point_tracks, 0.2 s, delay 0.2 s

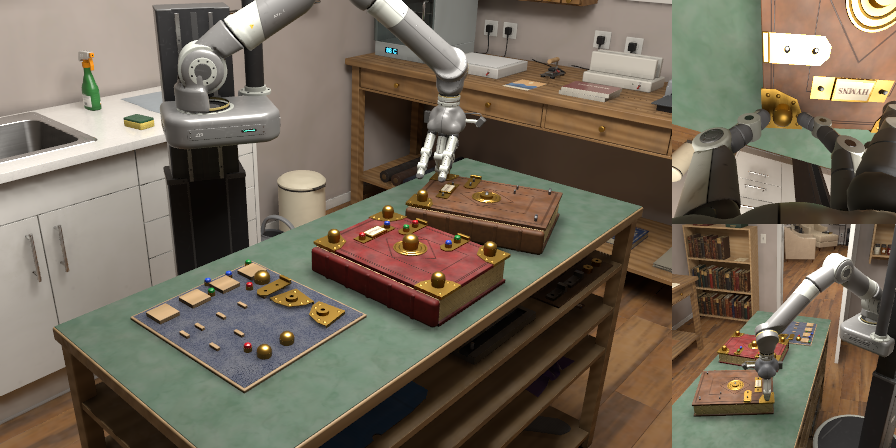R 304 -161 1917, 0 91 41, -43 37 -82, 36, tips 0 -31 176, 30 124 157, 0 28 178, -30 124 157. Base. Camera 1616, 0 -91 -42
0: (446.3, 123.7, 1.868)
1: (446.6, 162.3, 1.940)
2: (440.6, 168.4, 1.894)
3: (0.000, -0.031, 0.176)
4: (0.030, 0.124, 0.157)
5: (0.000, 0.028, 0.178)
6: (-0.030, 0.124, 0.157)
base: (0.000, 0.000, 0.000)

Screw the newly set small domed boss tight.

0: (446.7, 123.7, 1.867)
1: (438.9, 162.0, 1.941)
2: (449.0, 168.4, 1.894)
4: (0.030, 0.125, 0.157)
5: (0.000, 0.029, 0.178)
6: (-0.030, 0.125, 0.157)
